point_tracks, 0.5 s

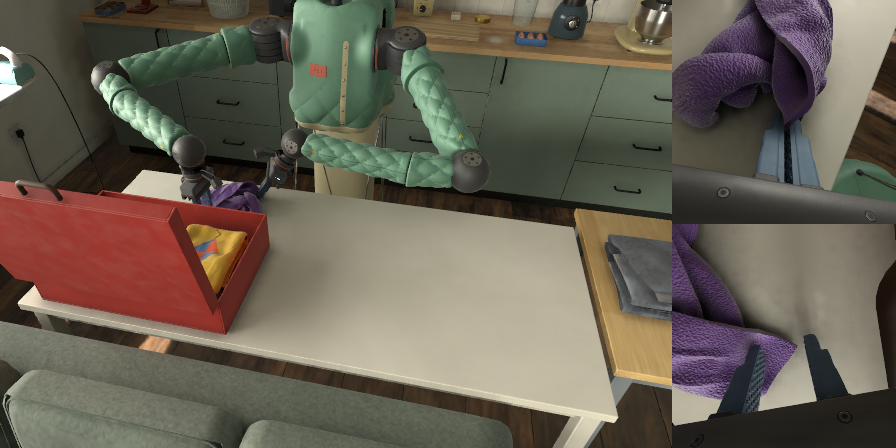R -398 -48 1504, 2 73 69, -34 65 -68, 36. L -236 -100 1563, -58 65 49, -6 -63 77, 3. Base. Camera 1739, 1 -77 -64
0: (195.1, 175.7, 1.421)
1: (208.3, 201.2, 1.523)
2: (198.6, 213.0, 1.484)
10: (279.8, 164.0, 1.504)
11: (260.2, 189.1, 1.572)
12: (259.7, 193.3, 1.554)
base: (0.000, 0.000, 0.000)

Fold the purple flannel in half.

0: (195.6, 177.6, 1.426)
1: (208.7, 202.9, 1.528)
2: (199.1, 214.6, 1.489)
10: (279.7, 164.1, 1.504)
11: (260.1, 189.4, 1.571)
12: (259.7, 193.0, 1.555)
